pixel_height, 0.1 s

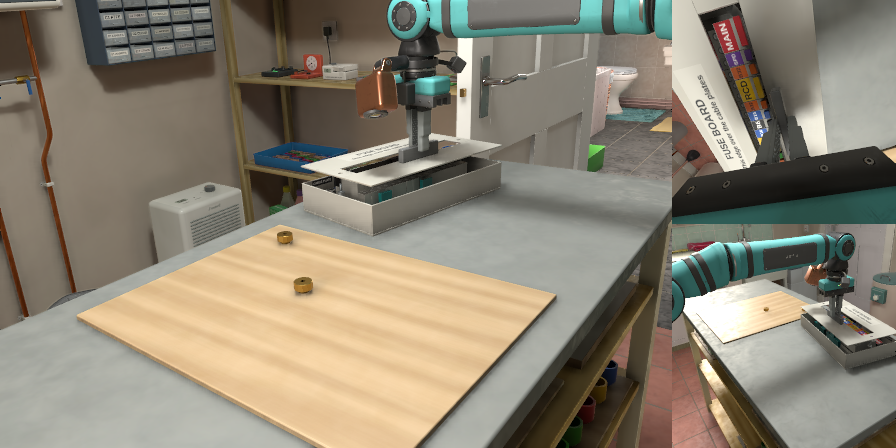R 138 261 1086, 0 100 0, 64 0 -77, 12. Base. Camera 377, -2 35 94, 100 6 0

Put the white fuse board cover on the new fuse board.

R418143115500500500488
